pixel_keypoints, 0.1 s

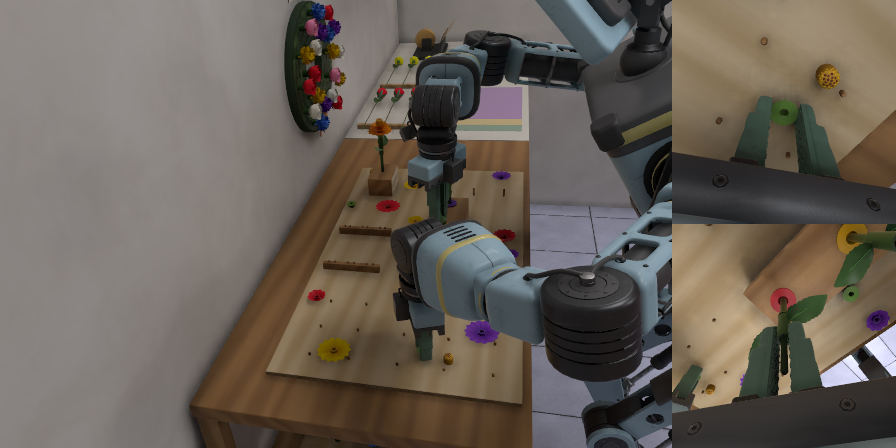R 191 -24 1117, 11 84 53, 71 -44 55, 10. L 148 207 1005, 10 84 53, 9 52 -85, 21. Base. Camera 1545, -10 -84 -53

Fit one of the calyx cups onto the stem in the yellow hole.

R599395501596485503604477500 L584598500589692503583671498 B500500500
